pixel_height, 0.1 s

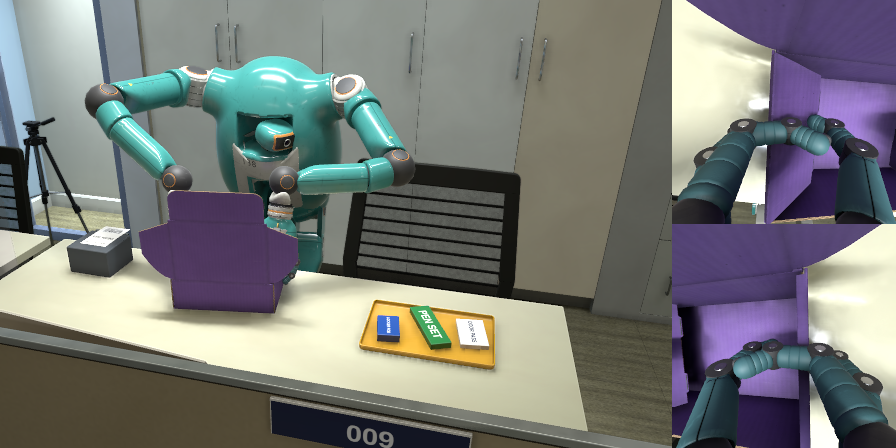R -344 706 1262, 14 92 -36, -99 16 5, 4, tips 0 -13 142, 12 -25 97, -12 41 145. L -143 699 1248, -12 94 -31, -99 -11 5, 24, tips 0 35 146, 12 22 96, -12 -33 147. Base. Camera 762, 1 41 91, 100 -2 0

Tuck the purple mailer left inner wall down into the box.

R191280040501500491504i500508506m500501501 L273280052499500481499t500499500i500500501m500500500 B500500500
